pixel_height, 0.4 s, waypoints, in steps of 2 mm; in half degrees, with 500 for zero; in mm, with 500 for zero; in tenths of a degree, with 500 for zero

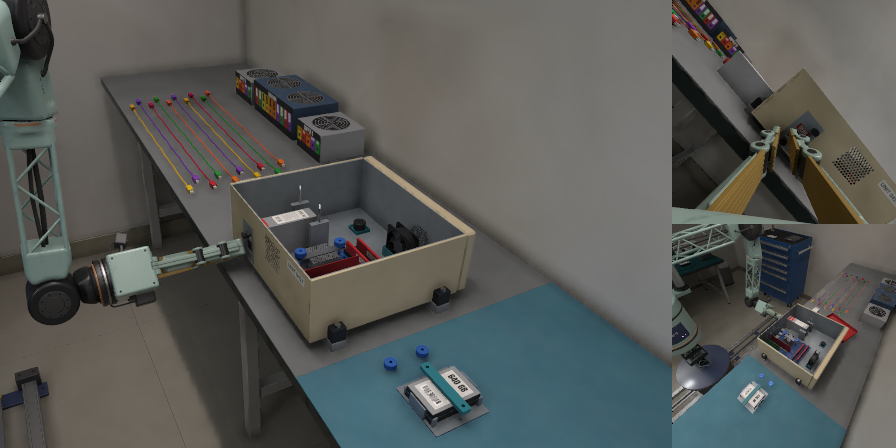R -187 670 981, 87 0 50, 37 -67 -64, 18. Base. Camera 1512, 2 52 85, 100 -5 0

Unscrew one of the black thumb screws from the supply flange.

R230250422565501537510 B500500500
